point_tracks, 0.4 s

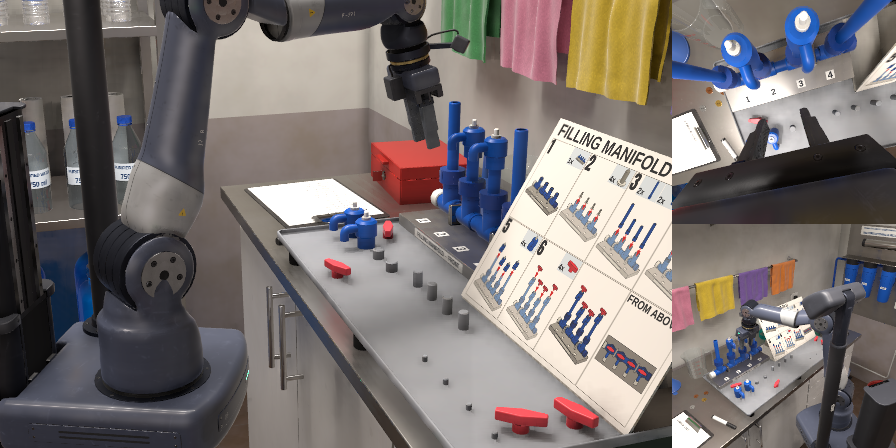R 147 -143 1485, 23 90 37, 31 29 -91, 47. Base. Camera 580, -1 -95 -31
0: (410.0, 65.3, 1.441)
1: (416.6, 131.9, 1.516)
2: (432.7, 140.3, 1.455)
base: (0.000, 0.000, 0.000)

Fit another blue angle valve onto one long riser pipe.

0: (359.5, 104.5, 1.479)
1: (378.7, 163.3, 1.557)
2: (392.6, 172.8, 1.497)
